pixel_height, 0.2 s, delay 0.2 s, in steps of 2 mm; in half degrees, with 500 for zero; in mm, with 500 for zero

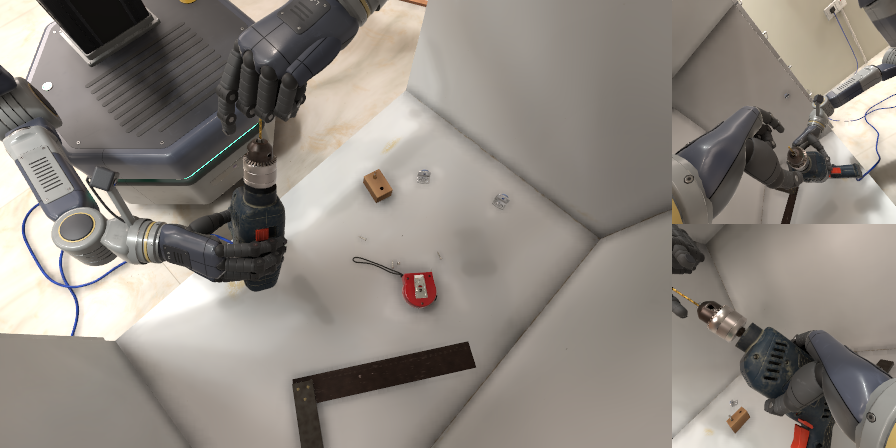R -122 495 171, 78 42 47, 62 -35 -70, 80, tips 14 -1 124, 20 94 125, 3 94 125, -13 94 121, -29 94 107. L -91 332 250, -34 89 -31, 68 45 58, 48, tips 15 -3 124, 15 -88 125, 6 -43 74, -10 -40 66, -21 -39 60. Camera 828, -2 94 33, 100 2 0

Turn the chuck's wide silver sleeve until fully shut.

R259226168500500500485t505539499i500478500m501488499r501492500l500498501 L259136237514515515492t500495500i500505500m500500500r500500500l500500500
